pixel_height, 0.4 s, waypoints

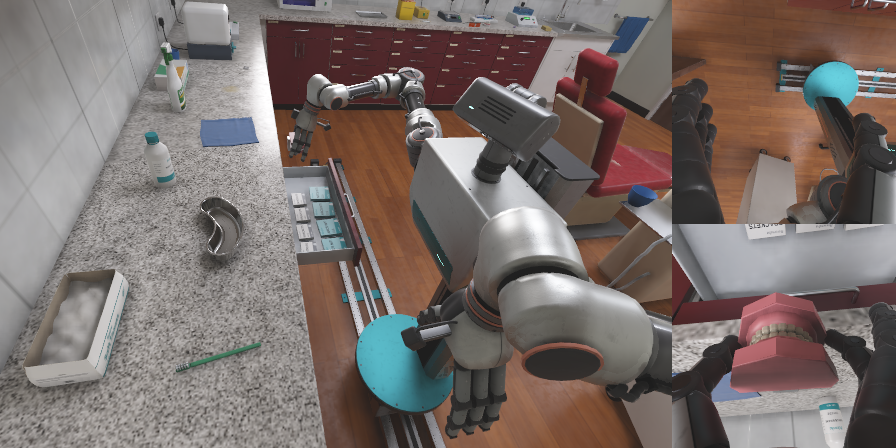R -89 683 1140, -35 93 -10, 20 -3 -98, 76, tips 0 -49 145, 23 80 144, 0 44 146, -23 78 145. L 198 450 203, 0 100 0, -20 0 98, 126, tips 0 76 145, 23 -74 147, 0 -74 147, -23 -74 147. Base. Camera 979, 7 69 72, 100 -10 0

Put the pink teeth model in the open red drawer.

R295159181501501499485t500541491i500500500m500443478r500500500 L444365529500500500500 B500500500
